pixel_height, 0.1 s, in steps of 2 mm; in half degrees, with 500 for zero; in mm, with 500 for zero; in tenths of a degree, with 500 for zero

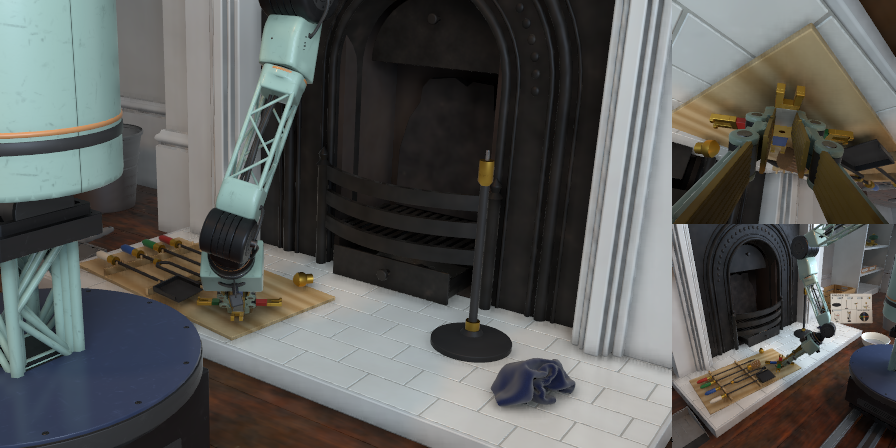R -190 700 1644, -3 69 72, -100 0 -4, 21. Base. Camera 794, 1 30 95, 100 -3 0

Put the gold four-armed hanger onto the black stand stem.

R237297052500500500479 B500500500
